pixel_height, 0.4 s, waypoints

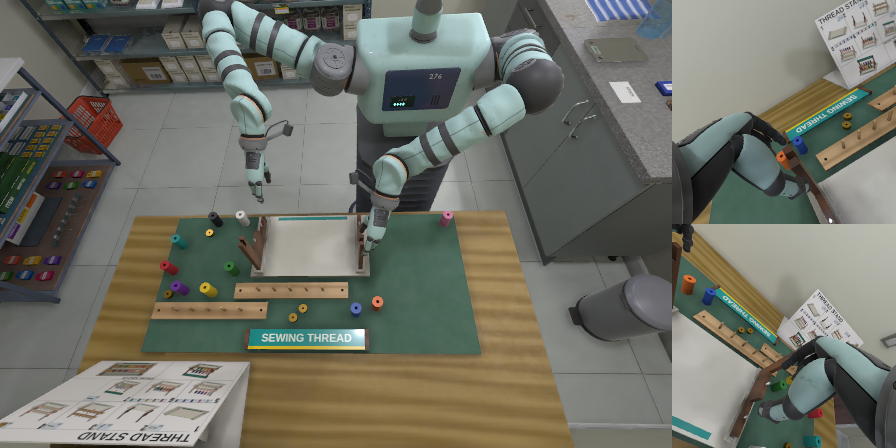R -219 646 456, 0 100 0, -17 0 -98, 34, tips 12 7 104, 12 71 105, 5 37 62. L 33 702 328, -33 94 -1, -2 0 100, 34, tips 12 -7 104, 12 -71 106, 5 -37 60. Base. Camera 913, -5 88 48, 100 5 0

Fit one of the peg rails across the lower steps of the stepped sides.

R264189267500500500501t500500500i500500500m500500500 L363231262500500500500t501500500i500500500m500499501 B500500500
